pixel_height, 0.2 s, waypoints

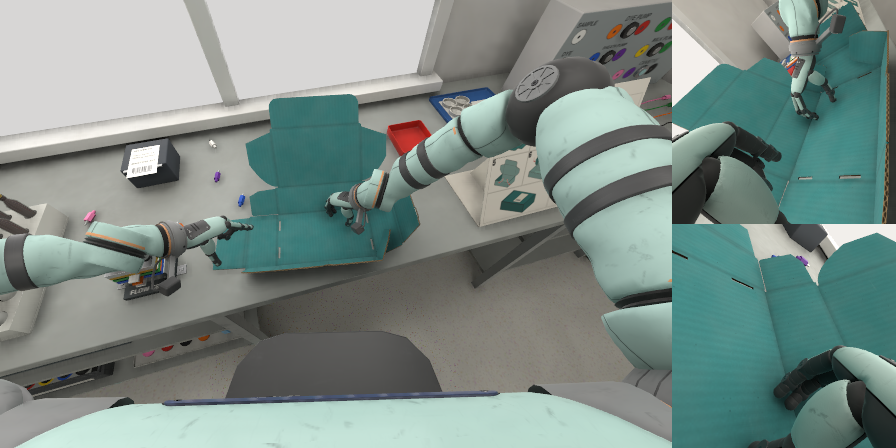R 12 583 389, 0 100 0, -77 0 63, 40, tips 13 13 105, 18 66 105, 3 65 105. L -215 489 259, 20 97 12, -62 22 -76, 60, tips 13 10 103, 13 -88 104, 5 -37 63. Base. Head -1 55. Camera 598, 0 84 54, 100 0 0

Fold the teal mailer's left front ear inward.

R339219005500500500504t498500501i500503500m500503501 L234244104499500501493t500493501i500508500m500500500 B500500500
